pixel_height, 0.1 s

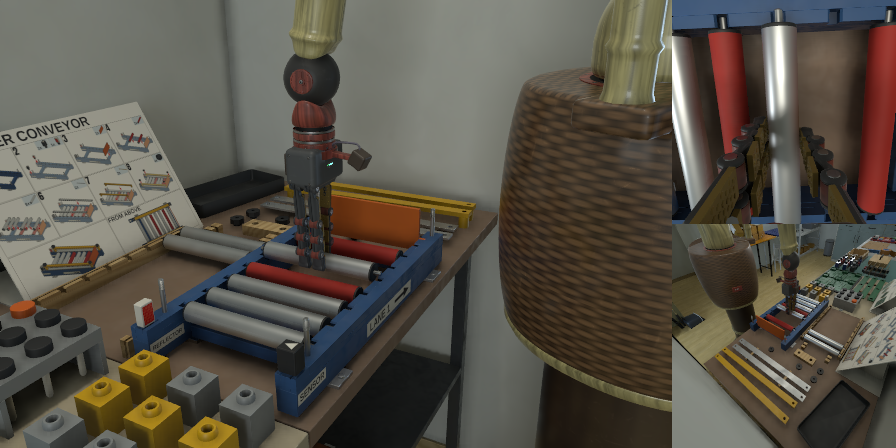R -37 402 903, 0 100 0, 49 0 87, 29. Base. Camera 487, -1 36 93, 100 2 0

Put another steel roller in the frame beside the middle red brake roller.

R318251085500500500471 B500500500
